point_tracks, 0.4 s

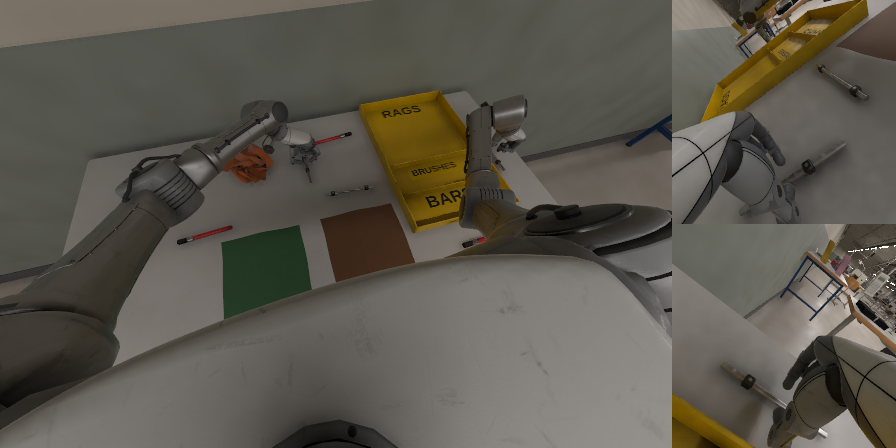R 595 -272 847, 0 44 90, 96 -25 12, 13, tips 16 30 122, 18 72 124, 7 47 81, -11 43 72. L -112 -228 825, 0 44 90, -96 25 -12, 14, tips 16 -29 122, 18 -72 124, 7 -47 80, -11 -43 71. Base. Camera 1462, 0 -43 -90
0: (515.6, 124.6, 0.739)
1: (488.7, 152.0, 0.845)
2: (496.4, 150.1, 0.849)
3: (0.016, 0.030, 0.122)
4: (0.018, 0.072, 0.124)
5: (0.007, 0.047, 0.081)
6: (-0.011, 0.043, 0.072)
10: (299.9, 135.5, 0.717)
11: (300.1, 162.2, 0.823)
12: (309.1, 160.2, 0.827)
13: (0.016, -0.029, 0.122)
14: (0.018, -0.072, 0.124)
15: (0.007, -0.047, 0.080)
16: (-0.011, -0.043, 0.071)
base: (0.000, 0.000, 0.000)

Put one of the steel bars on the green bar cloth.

0: (512.4, 128.0, 0.752)
1: (486.2, 154.5, 0.857)
2: (493.9, 152.7, 0.862)
6: (-0.011, 0.044, 0.072)
10: (300.6, 138.8, 0.730)
11: (300.6, 164.7, 0.836)
12: (309.5, 162.7, 0.840)
15: (0.007, -0.047, 0.081)
16: (-0.011, -0.044, 0.071)
